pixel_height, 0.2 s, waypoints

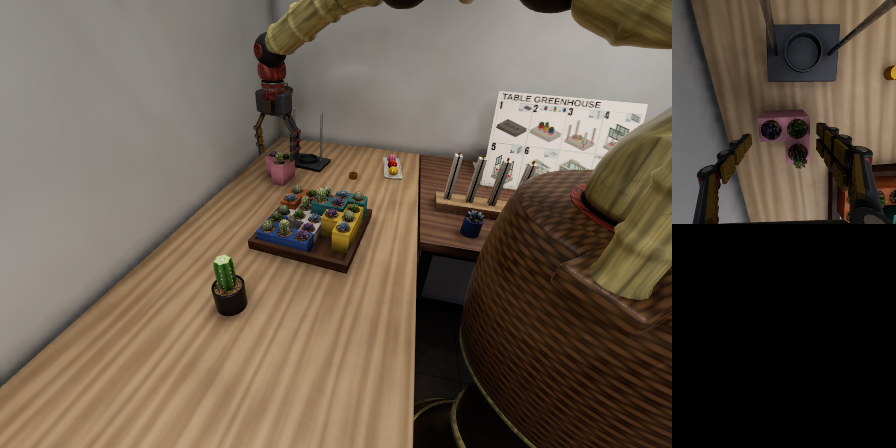R -165 377 915, 0 100 0, 94 0 -34, 100. Base. Camera 464, 2 57 82, 100 -4 0

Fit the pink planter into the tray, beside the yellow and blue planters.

R277156070500500500470 B500500500
